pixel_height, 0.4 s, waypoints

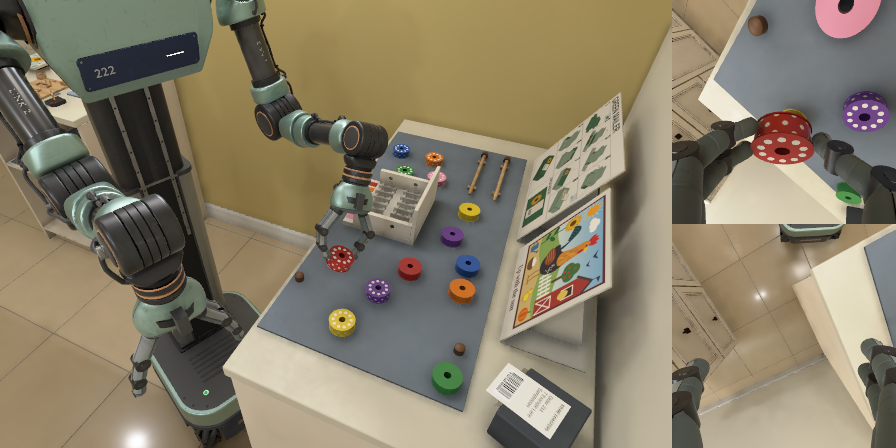R -210 554 352, 0 100 0, 76 0 65, 126, tips 0 -75 146, 12 74 147, -12 74 147. L 10 648 660, -20 87 -45, 91 33 24, 47, tips 0 32 145, 12 -30 146, -12 -34 146. Base. Camera 782, 0 66 76, 100 0 0

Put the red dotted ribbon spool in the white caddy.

R192352229500500501500 L342250132500500500485t500490498i500505498m500512498 B504553621
